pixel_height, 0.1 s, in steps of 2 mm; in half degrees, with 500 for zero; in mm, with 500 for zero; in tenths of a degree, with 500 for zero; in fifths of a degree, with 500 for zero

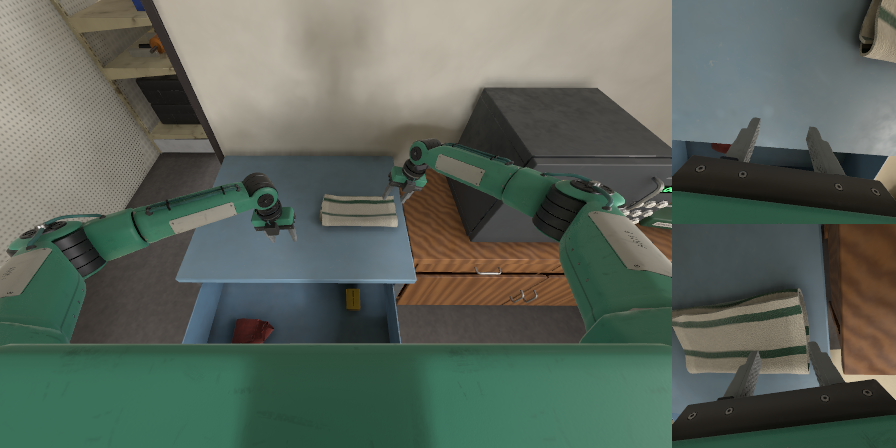R 208 663 589, -25 97 1, 97 25 -2, 60. L -165 654 413, 11 99 -2, 99 -11 -1, 59. Base. Head 0 54. Camera 1569, 0 81 58, 100 0 0

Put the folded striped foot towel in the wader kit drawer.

R393197453 L296224456501500494500 B500500500
